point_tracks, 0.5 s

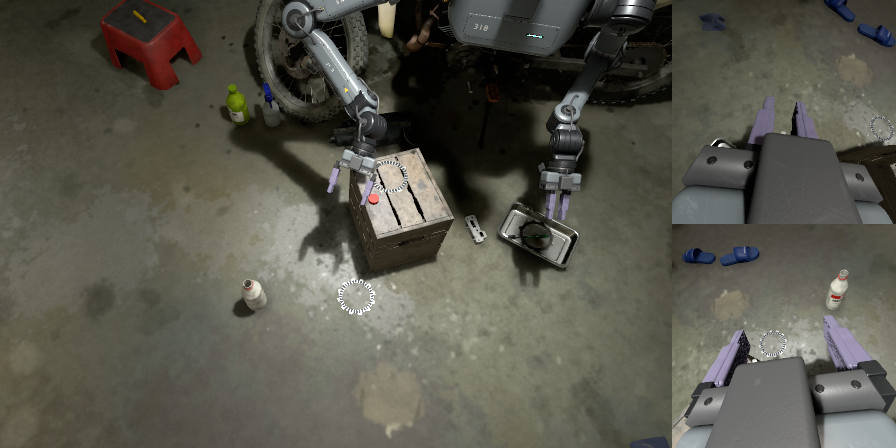R 33 -85 1352, -32 93 18, -92 -35 18, 94. L 633 -25 1339, -6 98 17, -100 -6 3, 25. Base. Camera 1613, 0 -45 -90
0: (360.0, 154.4, 1.331)
1: (364.5, 200.5, 1.343)
2: (328.4, 187.1, 1.362)
10: (560.2, 172.5, 1.318)
11: (546.5, 213.7, 1.340)
12: (562.2, 214.7, 1.338)
base: (0.000, 0.000, 0.000)

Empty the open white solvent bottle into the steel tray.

0: (360.2, 154.4, 1.331)
1: (364.7, 200.5, 1.343)
2: (328.5, 187.1, 1.363)
10: (560.9, 172.4, 1.304)
11: (547.7, 214.2, 1.322)
12: (563.5, 215.1, 1.321)
